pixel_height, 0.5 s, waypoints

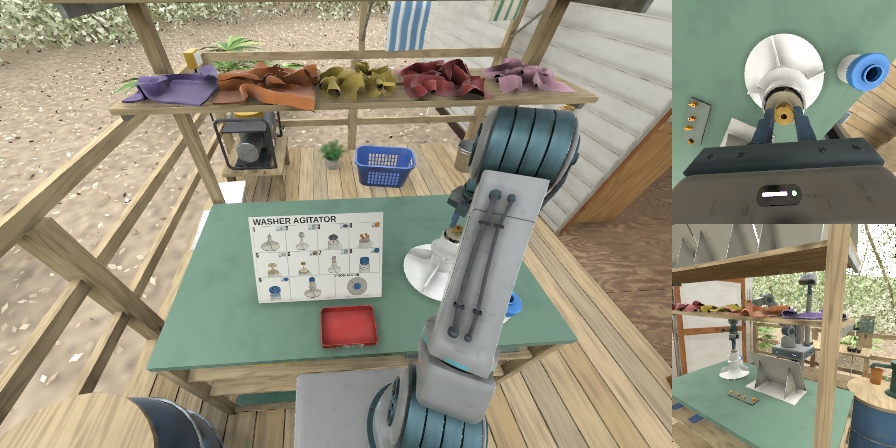R 377 577 550, 0 100 0, 62 0 -79, 28. Base. Camera 825, 0 71 70, 100 0 0

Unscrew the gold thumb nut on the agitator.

R458226248500488501511 B500500500
